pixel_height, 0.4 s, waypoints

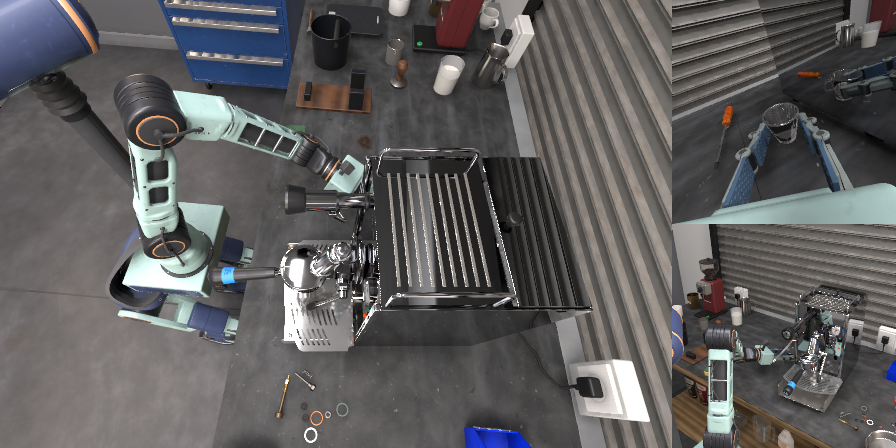R 169 732 399, 83 31 -46, -48 -1 -88, 50. Camera 779, 3 89 45, 100 -3 0

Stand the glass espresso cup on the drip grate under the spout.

R374200091500500500490
